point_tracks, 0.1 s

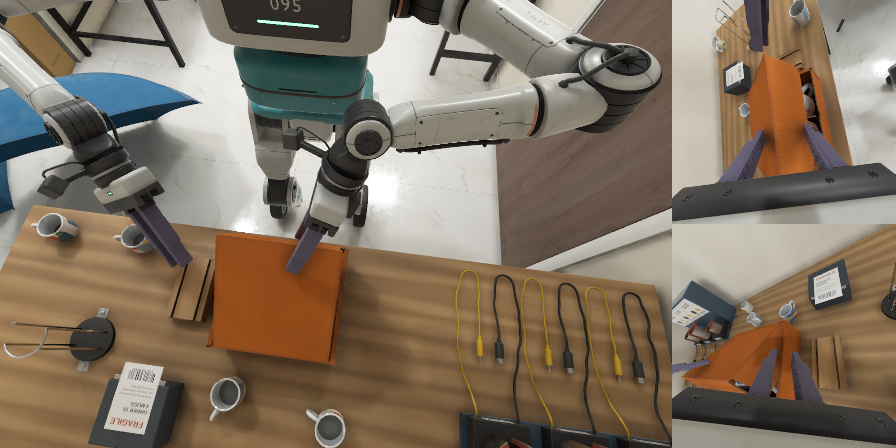R -288 63 600, 40 82 40, -78 7 62, 27. L -67 46 591, -41 65 63, 11 -66 75, 70. Base. Camera 1559, 2 -35 -94
0: (135.0, 201.5, 0.552)
1: (183.7, 257.2, 0.586)
2: (171.4, 257.5, 0.615)
10: (323.9, 202.5, 0.515)
11: (302.3, 231.8, 0.625)
12: (292.7, 267.8, 0.557)
base: (0.000, 0.000, 0.000)

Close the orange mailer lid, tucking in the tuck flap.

0: (120.9, 209.6, 0.552)
1: (174.3, 262.1, 0.573)
2: (167.2, 263.1, 0.608)
10: (324.0, 205.8, 0.532)
11: (303.0, 234.1, 0.641)
12: (293.8, 269.0, 0.574)
